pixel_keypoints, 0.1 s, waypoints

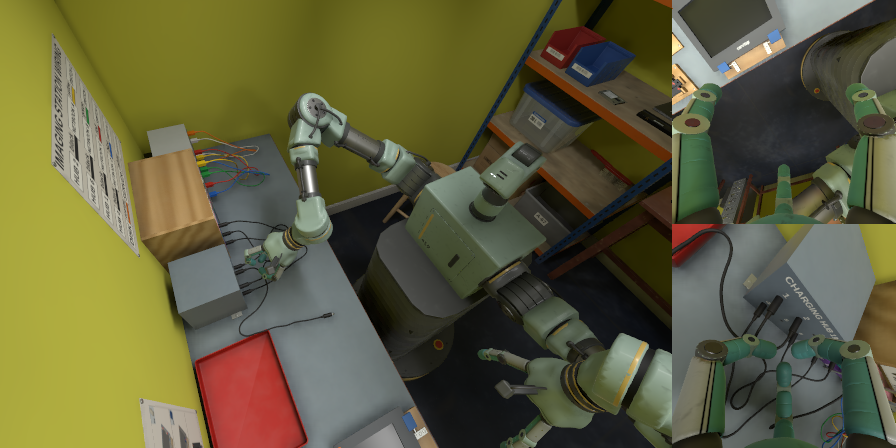R -221 116 856, -71 49 51, -49 -86 14, 19, tips 0 -18 133, 15 9 133, -15 9 133. L 321 307 540, -9 56 82, -49 -74 46, 142, tips 0 82 147, 71 -41 147, -71 -41 147. Base. Camera 1714, 9 -56 -82

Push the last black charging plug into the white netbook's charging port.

R454542476429570489427555490t500501500i499500500m500500500 L727747499647693499717831500 B500500500
